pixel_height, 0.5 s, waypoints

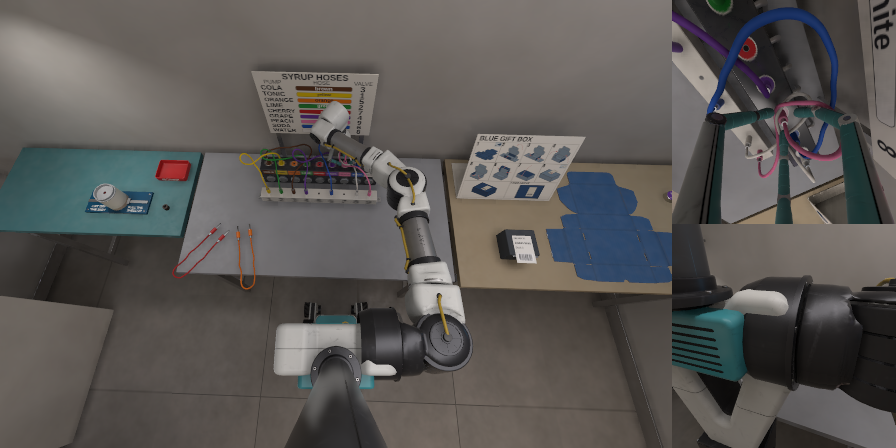R 36 1024 705, 14 99 9, 83 -17 54, 35, tips 0 -24 200, 21 12 200, -21 12 199. Base. Head 0 68. Camera 1169, 0 93 37, 100 0 0

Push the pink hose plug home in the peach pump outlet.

R344154184500500500507t500500500i504502500m495503501 B500500500
